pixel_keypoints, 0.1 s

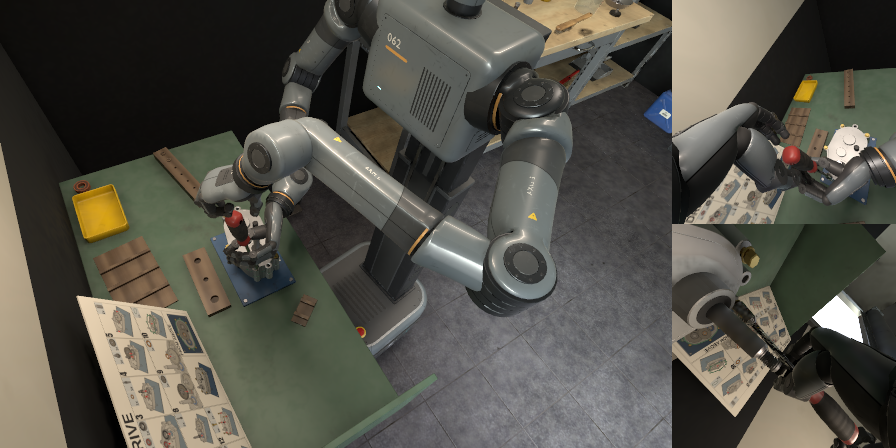R -217 63 848, -86 36 -36, 47 82 -33, 3, tips 17 37 124, 24 56 125, 6 57 124, -13 57 121. L -184 -29 742, -1 51 86, 99 12 -6, 50, tips 17 -13 123, 27 -79 124, 6 -80 124, -13 -40 67. Base. Camera 1807, 10 -57 -82

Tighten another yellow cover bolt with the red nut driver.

R448512500t500500500i500500500m500500500r500500500 L378416495414471505376482488t500500500i500500500m500500500r500500500 B500500500
